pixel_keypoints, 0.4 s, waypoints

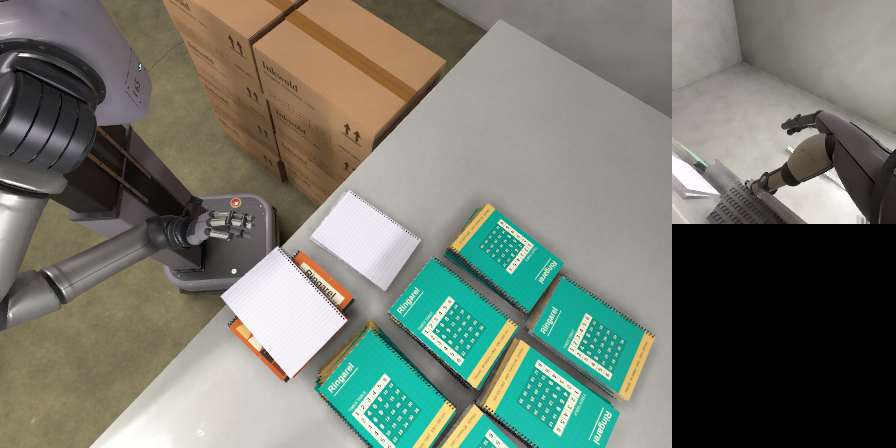R -169 10 647, 96 19 21, 26 -30 -92, 79, tips 13 -7 104, 20 85 105, 6 86 105, -8 34 55. Camera 1575, 3 -34 -94

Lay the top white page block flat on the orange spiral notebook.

R361448473423477501433445499t500496499i500504499m500503500r500500499
